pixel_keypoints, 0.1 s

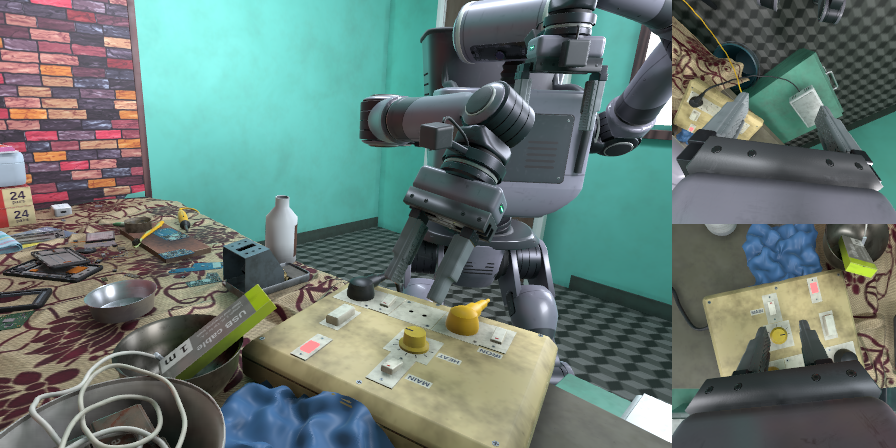R 88 63 459, -46 89 -8, -76 -34 55, 42. L 343 -163 664, -3 96 28, 100 5 -7, 94. Camera 1053, 3 -96 -28

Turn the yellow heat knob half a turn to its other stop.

R626466501601627488557593513 L727224500
